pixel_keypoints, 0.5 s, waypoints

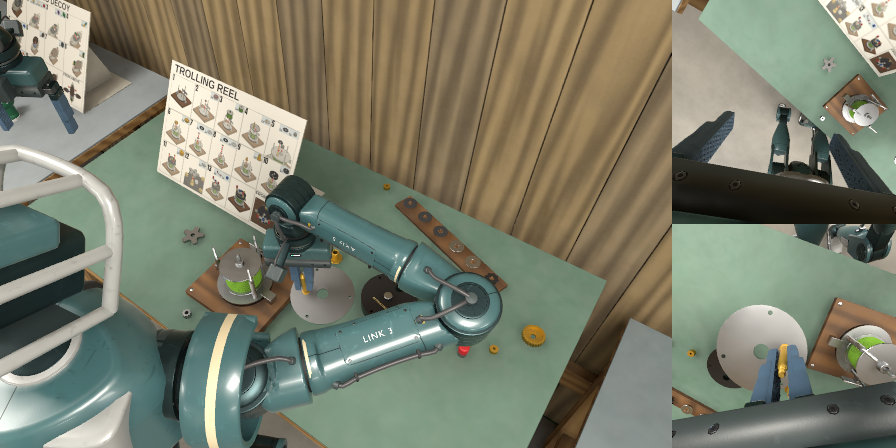R -58 106 959, 5 68 73, -99 -3 10, 10. L -517 -174 918, 3 65 76, 99 6 -9, 110. Base. Camera 990, -3 -64 -77

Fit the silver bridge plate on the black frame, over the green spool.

R386462536410527535400538523 L168259500239352500169347500 B500500500
